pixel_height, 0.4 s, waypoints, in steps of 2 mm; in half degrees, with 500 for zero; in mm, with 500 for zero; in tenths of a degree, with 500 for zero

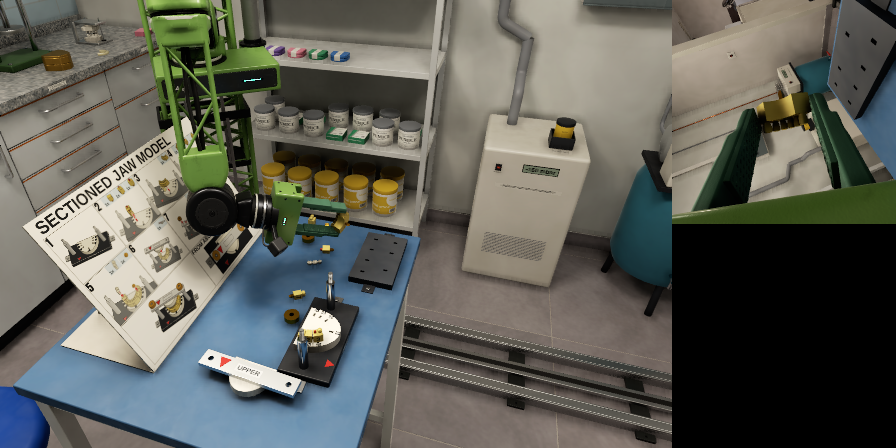R 7 520 759, 95 26 19, -26 97 -3, 44. Base. Camera 1513, 0 57 82, 100 1 0

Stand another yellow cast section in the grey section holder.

R344220497526522502491 B500500500
